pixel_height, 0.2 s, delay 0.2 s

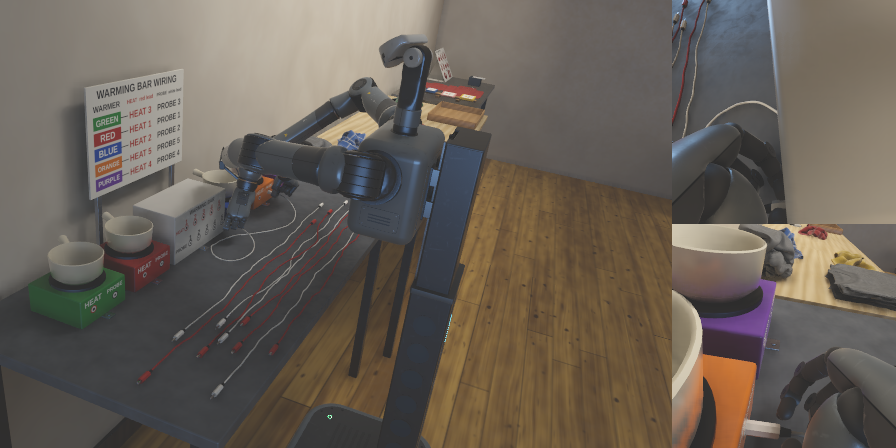R -115 797 1951, -38 91 17, 57 8 81, 4, tips 11 32 106, 25 61 110, 6 45 63, -14 43 57. L -232 793 1639, -19 91 36, 0 -37 93, 0, tips 14 -36 107, 25 -55 109, 6 -45 63, -14 -43 56. Base. Camera 827, 5 41 91, 99 -13 0

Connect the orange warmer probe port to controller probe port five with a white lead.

R284196033501498503504t505497501i500502499m500499509r500498508 L229225034500500500500t508478486i498522482m500500500r500500500 B500500500
